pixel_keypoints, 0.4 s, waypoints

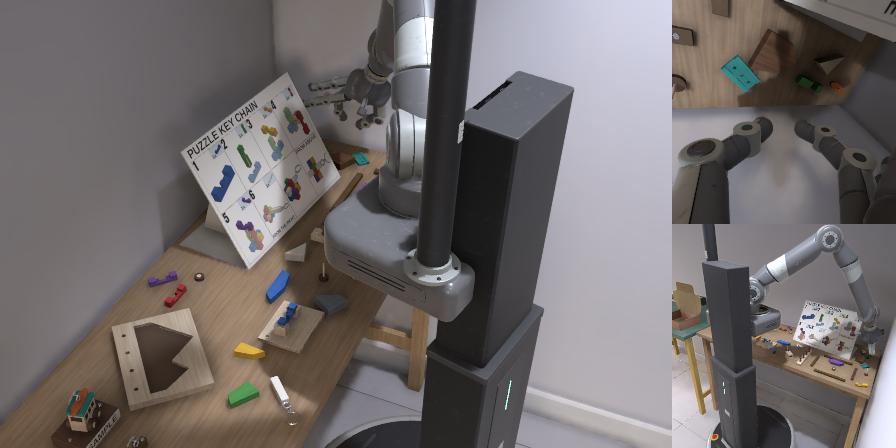R 42 -270 2103, -30 48 83, -91 -41 -9, 24, tips 0 -25 176, 30 125 157, 0 22 178, -30 124 157. Base. Camera 1164, 0 -80 -60

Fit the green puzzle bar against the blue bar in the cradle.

R499307528496353528478352523t500500500i500499500m500501500r500500499 B500500500
